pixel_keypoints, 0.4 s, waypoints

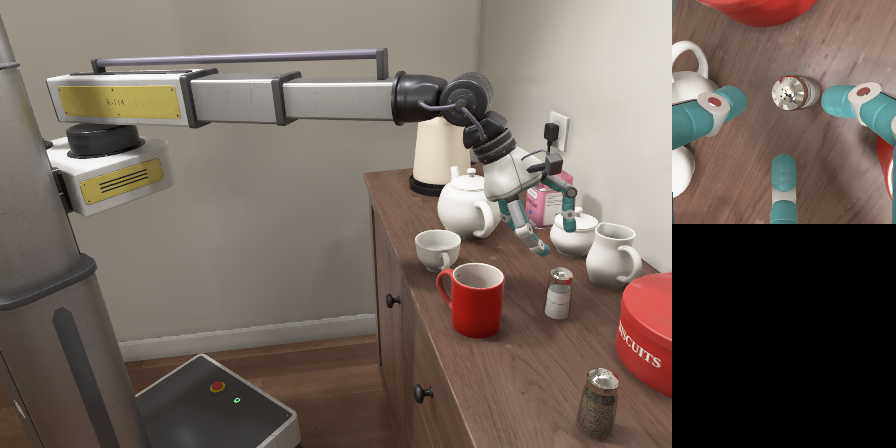R 327 19 770, 54 83 14, -84 51 21, 54, tips 0 -35 146, 30 17 146, -30 18 146. Camera 1348, -8 -91 -42

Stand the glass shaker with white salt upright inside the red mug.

R715435479740538512712547500t500516495i480489493m520489493
